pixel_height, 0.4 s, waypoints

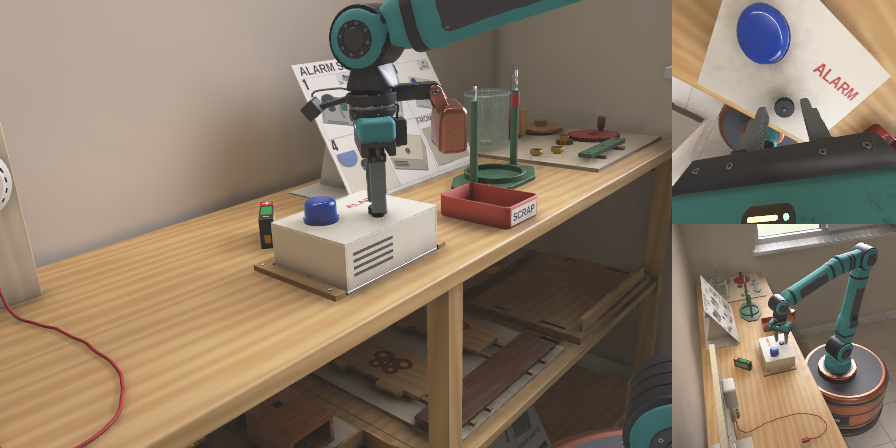R 43 258 845, 1 100 0, -6 0 100, 44. Camera 358, -2 33 94, 100 6 0

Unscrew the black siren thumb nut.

R376206088500500500456
